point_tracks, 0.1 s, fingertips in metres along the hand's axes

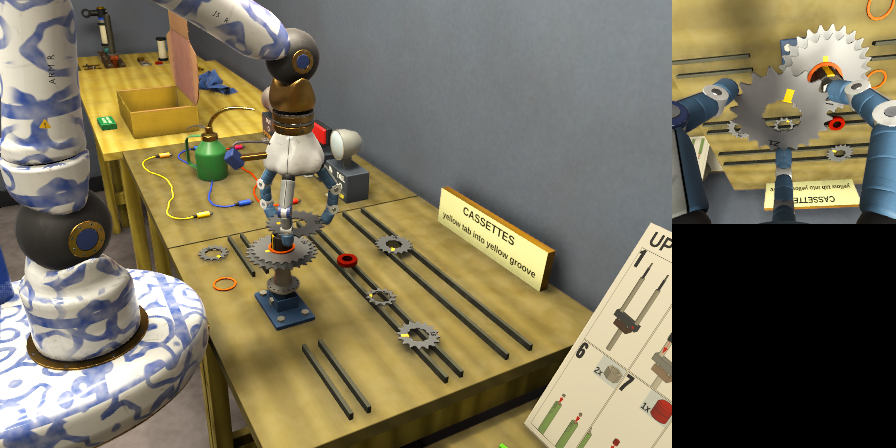R -64 -5 874, -2 89 46, 14 -46 88, 86, tips 0 -53 146, 43 24 147, -44 25 146. Base. Camera 603, 2 -89 -46
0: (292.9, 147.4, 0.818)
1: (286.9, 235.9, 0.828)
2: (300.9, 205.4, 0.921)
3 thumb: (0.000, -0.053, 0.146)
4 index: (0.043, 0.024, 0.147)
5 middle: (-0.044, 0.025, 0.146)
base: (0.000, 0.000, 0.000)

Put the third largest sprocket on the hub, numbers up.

0: (286.6, 143.3, 0.838)
1: (286.3, 227.9, 0.853)
2: (289.4, 202.3, 0.934)
3 thumb: (0.000, -0.047, 0.146)
4 index: (0.035, 0.020, 0.146)
5 middle: (-0.036, 0.021, 0.146)
